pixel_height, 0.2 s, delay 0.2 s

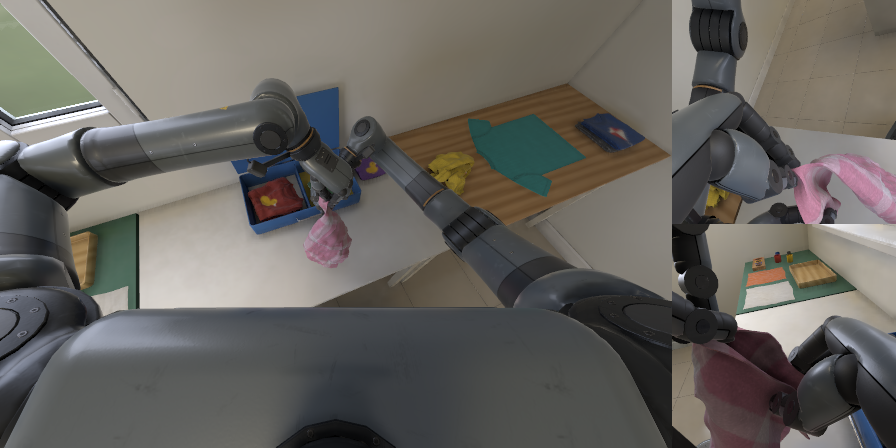R -29 532 319, -3 70 -71, -100 1 5, 0, tips 17 39 122, 24 52 124, 6 51 124, -13 48 121. L -12 431 282, -4 99 9, -93 -7 37, 0, tips 15 -41 124, 24 -52 125, 6 -46 124, -13 -47 121. Base. Head 0 63. Camera 780, 0 89 45, 100 0 0

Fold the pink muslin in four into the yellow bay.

R329196260509518497500t504526488i499482492m500491496r500500500 L329195351502496500500t506470485i498521490m500508495r500499500
